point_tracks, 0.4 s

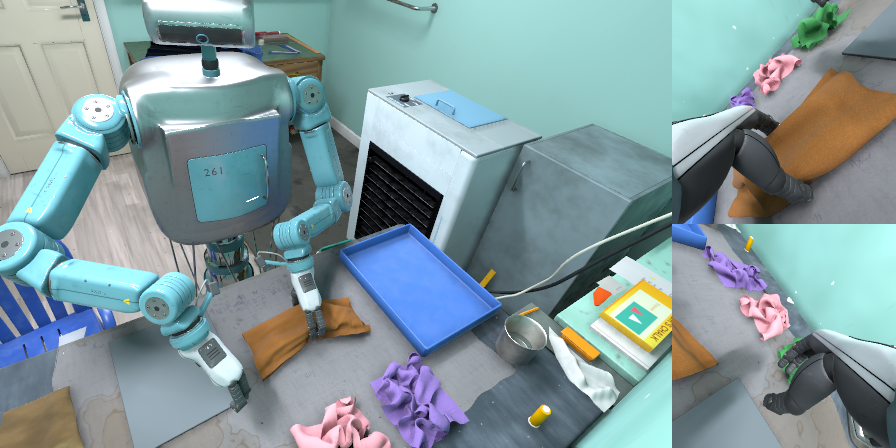R -205 311 723, -10 76 64, 78 46 -42, 45, tips 15 17 124, 21 77 125, 4 77 125. L -77 239 954, -8 77 63, -53 -57 63, 84, tips 15 2 124, 21 -97 125, 4 -97 125. Base. Camera 814, 9 -77 -64
0: (220.6, 352.9, 0.646)
1: (215.4, 376.7, 0.737)
2: (238.2, 398.6, 0.709)
3: (0.015, 0.017, 0.124)
4: (0.021, 0.077, 0.125)
5: (0.004, 0.077, 0.125)
10: (305.7, 286.8, 0.879)
11: (294.6, 304.2, 0.987)
12: (314.5, 334.6, 0.921)
13: (0.015, 0.002, 0.124)
14: (0.021, -0.097, 0.125)
15: (0.004, -0.097, 0.125)
base: (0.000, 0.000, 0.000)

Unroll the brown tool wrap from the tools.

0: (220.9, 352.7, 0.646)
1: (215.6, 376.5, 0.737)
2: (238.5, 398.6, 0.709)
3: (0.015, 0.016, 0.124)
5: (0.004, 0.078, 0.125)
10: (305.8, 286.5, 0.877)
11: (294.1, 303.1, 0.988)
12: (315.2, 335.4, 0.918)
13: (0.015, 0.006, 0.124)
14: (0.021, -0.100, 0.125)
15: (0.004, -0.100, 0.125)
